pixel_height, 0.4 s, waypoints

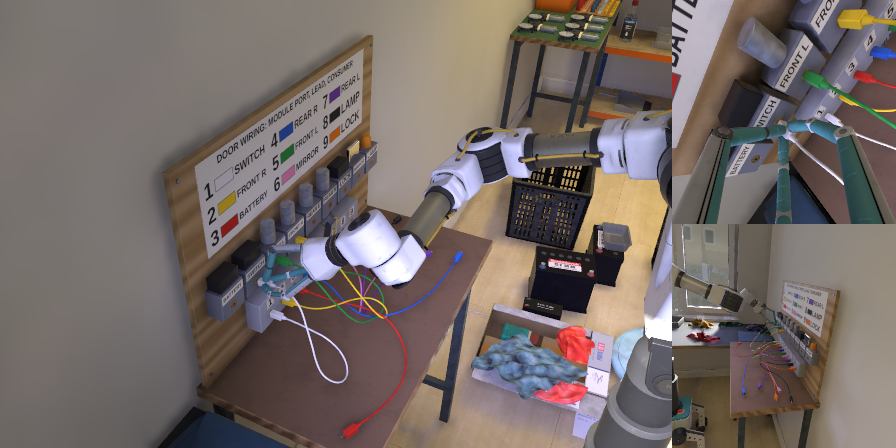R -138 815 954, -68 64 35, 57 77 -29, 5, tips 0 -3 196, 10 5 200, -11 6 199. Base. Camera 1025, 0 58 82, 100 0 0

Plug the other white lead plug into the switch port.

R263277212500500500515t500515494i473485487m527485487 B500500500
